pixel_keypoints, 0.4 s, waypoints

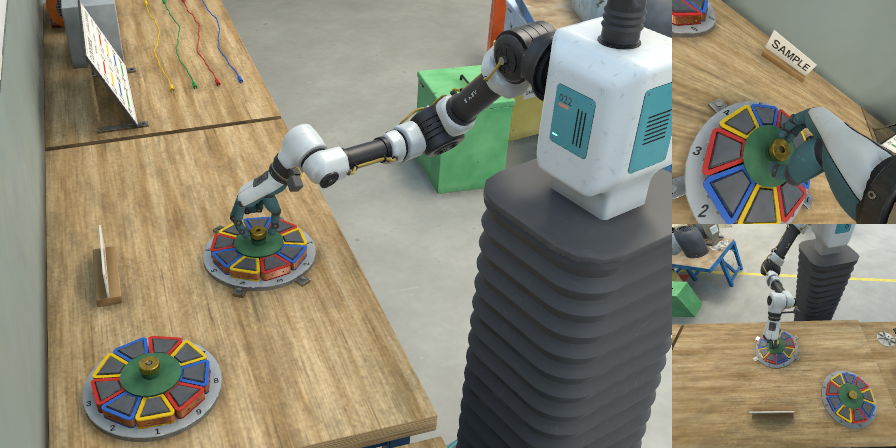R -167 13 1786, 1 82 58, -100 3 -2, 39, tips 15 19 124, 24 73 125, 6 74 126, -9 39 64, -21 39 58. Base. Camera 1093, 0 -82 -57

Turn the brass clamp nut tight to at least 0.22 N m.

R418436501432500508412514492t500499500i500500500m500500500r499500502l500500502 B500500500
